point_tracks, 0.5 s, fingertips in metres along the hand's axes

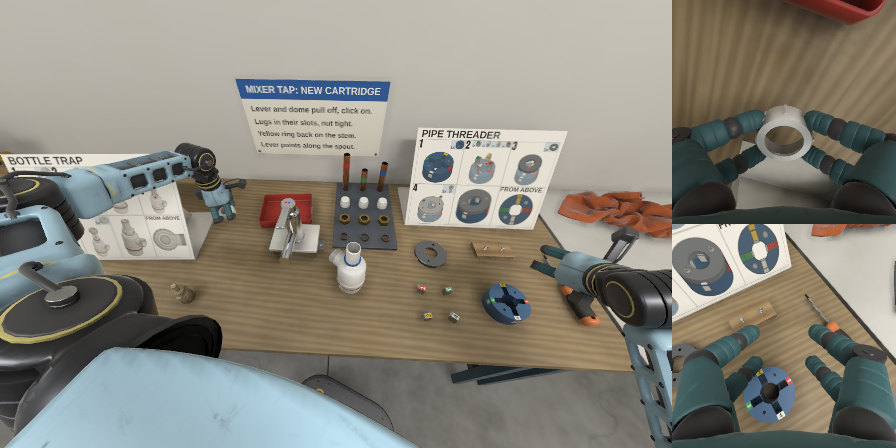R 479 90 478, 39 0 92, 84 42 -35, 46, tips 19 -31 131, 19 31 131, -19 31 131, -19 -31 131. L -353 -32 736, -2 59 81, 33 77 -55, 31, tips 19 23 110, 19 -23 111, -19 -23 111, -19 24 111. Base. Head 25 50. Camera 1435, 0 -64 -77
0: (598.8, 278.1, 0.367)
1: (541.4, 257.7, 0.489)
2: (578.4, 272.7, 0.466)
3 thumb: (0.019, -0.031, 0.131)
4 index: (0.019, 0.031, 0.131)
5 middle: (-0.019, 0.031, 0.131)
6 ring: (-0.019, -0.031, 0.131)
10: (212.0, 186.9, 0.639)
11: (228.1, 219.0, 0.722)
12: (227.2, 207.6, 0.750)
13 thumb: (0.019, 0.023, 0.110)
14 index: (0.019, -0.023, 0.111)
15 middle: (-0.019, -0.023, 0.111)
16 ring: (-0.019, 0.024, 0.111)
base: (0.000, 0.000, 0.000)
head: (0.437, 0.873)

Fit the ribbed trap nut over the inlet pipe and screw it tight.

0: (599.6, 278.6, 0.366)
1: (541.9, 258.1, 0.488)
2: (578.9, 273.1, 0.465)
3 thumb: (0.019, -0.031, 0.130)
5 middle: (-0.019, 0.032, 0.130)
6 ring: (-0.019, -0.032, 0.130)
10: (205.7, 170.9, 0.499)
11: (232.1, 191.4, 0.617)
12: (219.9, 186.5, 0.616)
13 thumb: (0.019, 0.012, 0.105)
14 index: (0.019, -0.004, 0.099)
15 middle: (-0.019, -0.004, 0.098)
16 ring: (-0.019, 0.005, 0.099)
head: (0.436, 0.873)
